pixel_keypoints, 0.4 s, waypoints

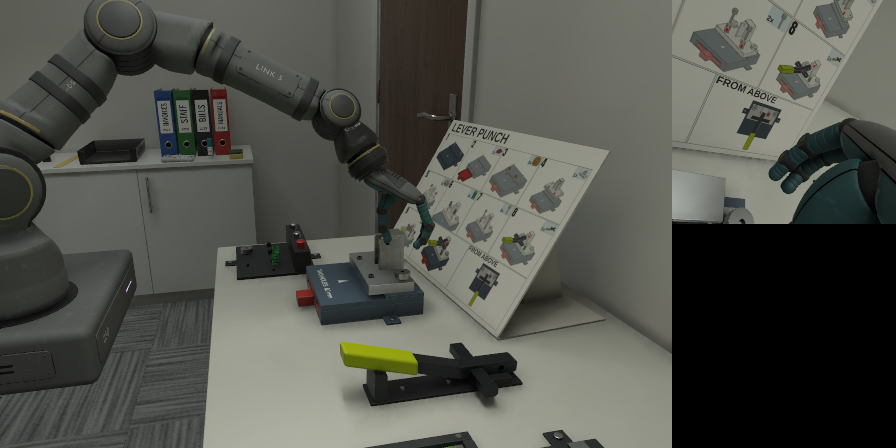R 105 22 783, 2 95 32, 91 12 -40, 36, tips 13 15 104, 20 64 106, 6 64 105. Base. Camera 385, -1 -95 -31

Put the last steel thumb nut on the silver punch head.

R507356637495453633522460627t500500500i500500500m500500500 B500500500
